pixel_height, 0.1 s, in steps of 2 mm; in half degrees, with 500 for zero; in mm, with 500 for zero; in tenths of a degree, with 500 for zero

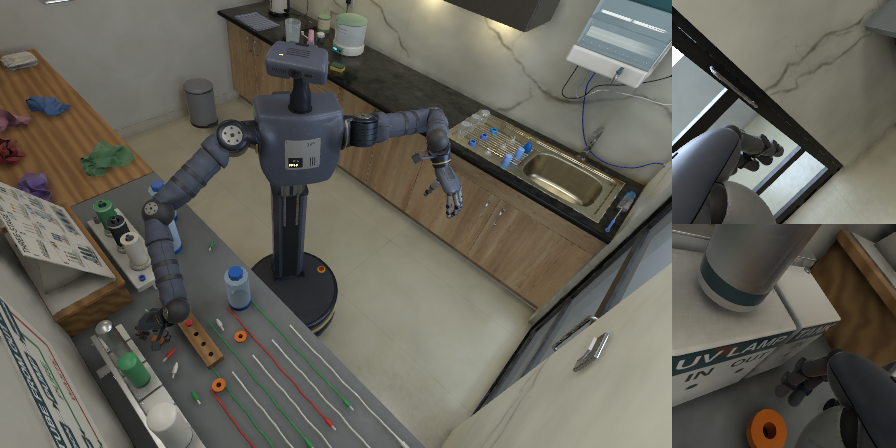R -459 1200 538, 0 100 0, -98 0 17, 56, tips 15 11 125, 24 82 126, 6 83 125, -10 40 66, -21 39 60. L 447 868 915, 0 100 0, -57 0 82, 96, tips 15 12 123, 21 -106 124, 4 -106 125, -13 -107 122, -28 -104 102. Base. Camera 2079, 8 74 67, 99 -11 0

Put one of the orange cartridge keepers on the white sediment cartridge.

R156338433500500499501t500500500i500500500m500500500r500500500l500500501 L437203605 B500500500
